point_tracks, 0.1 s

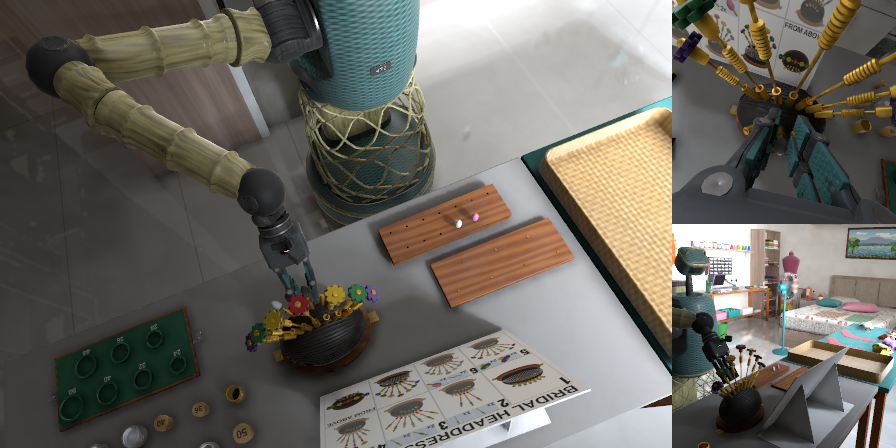R -62 138 888, 31 84 45, -93 36 -4, 21. Base. Camera 1001, -13 -42 -90
0: (282.5, 242.6, 0.834)
1: (313.7, 288.1, 0.888)
2: (294.7, 295.5, 0.887)
base: (0.000, 0.000, 0.000)

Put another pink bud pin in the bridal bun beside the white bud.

0: (281.7, 239.6, 0.831)
1: (315.1, 284.7, 0.885)
2: (291.9, 293.8, 0.883)
base: (0.000, 0.000, -0.001)
